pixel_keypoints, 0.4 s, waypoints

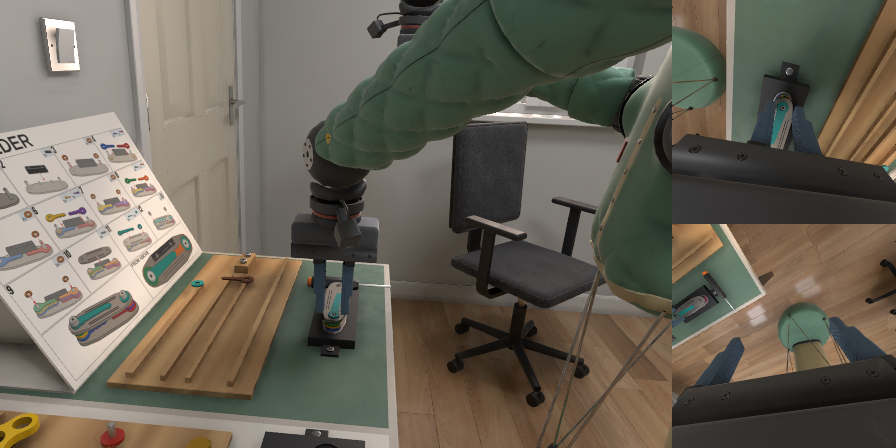R 140 -217 893, -4 95 32, 34 -29 89, 110. L -4 109 667, -4 95 32, -100 -6 6, 23. Base. Camera 1190, 4 -95 -32

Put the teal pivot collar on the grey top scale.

R580220500 L408455591394568586425571586 B500500500
